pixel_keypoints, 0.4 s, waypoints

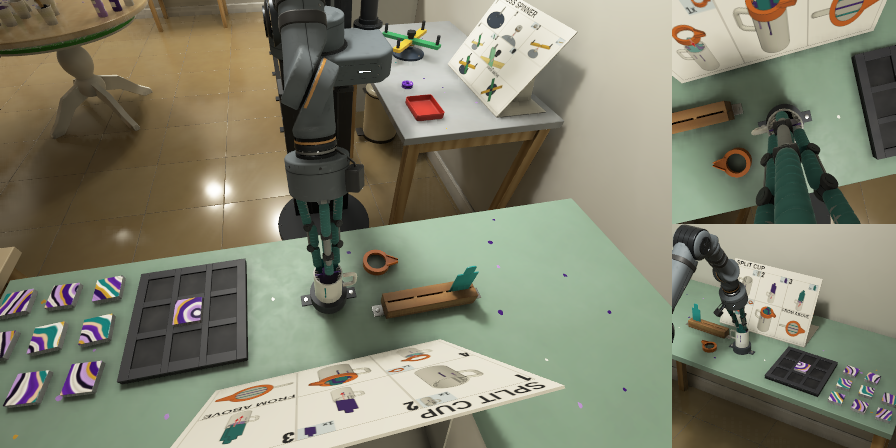R -16 67 592, 7 88 47, -77 35 -54, 24. Camera 1427, 0 -65 -76

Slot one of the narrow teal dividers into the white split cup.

R484470515498552510482565516
